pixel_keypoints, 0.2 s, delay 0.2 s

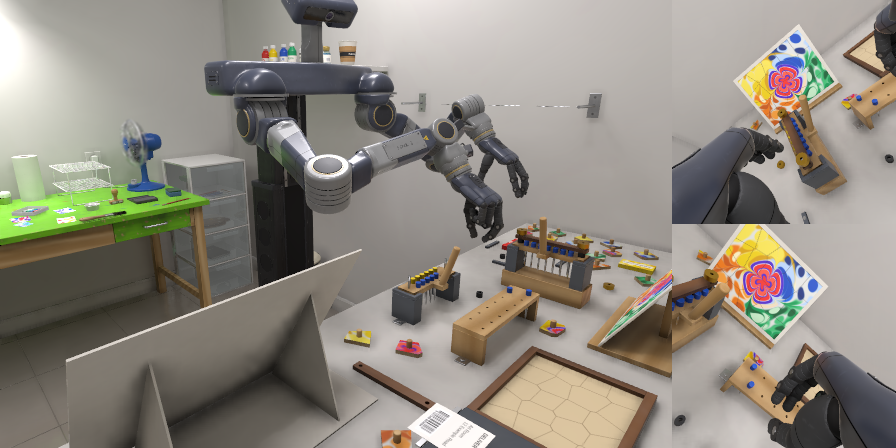R 325 22 982, 0 95 30, 76 19 -62, 14, tips 15 33 124, 24 61 125, 6 62 126, -10 41 64, -22 39 57. L 433 -92 1170, 0 96 29, -71 -20 67, 96, tips 15 12 123, 21 -106 124, 4 -106 125, -13 -107 122, -28 -104 102. Base. Camera 509, -1 -96 -29

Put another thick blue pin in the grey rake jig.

R679471487666546488681551486t499501500i500500500m500500500r500500502l501500502 L664380500 B500500500
